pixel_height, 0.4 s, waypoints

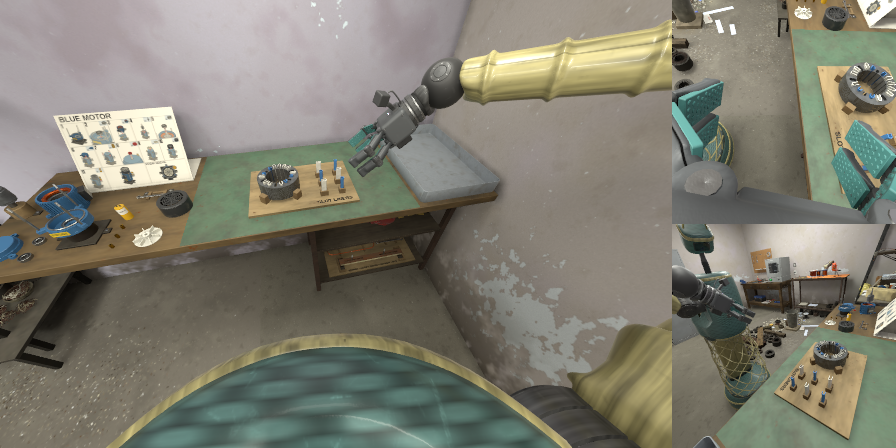R 46 297 495, -74 67 -6, 4 14 99, 112. Base. Camera 619, 0 74 68, 100 0 0

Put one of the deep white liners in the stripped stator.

R354157321 B505500513
